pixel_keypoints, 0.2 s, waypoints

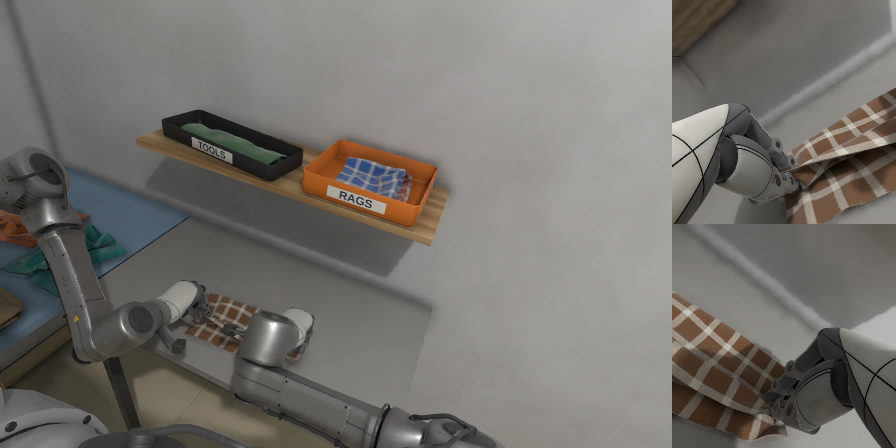R -103 274 848, -8 75 66, 39 -59 71, 0, tips 17 41 134, 28 51 135, 7 51 136, -11 52 132. L -314 211 887, 3 54 84, -31 81 -51, 0, tips 17 -43 135, 27 -52 135, 7 -53 136, -12 -51 132. Base. Camera 752, 13 -81 -57

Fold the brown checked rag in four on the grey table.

R454634500451687497457673503t502521492i494489495m499493496 L348603499t503475490i494512494m498510495
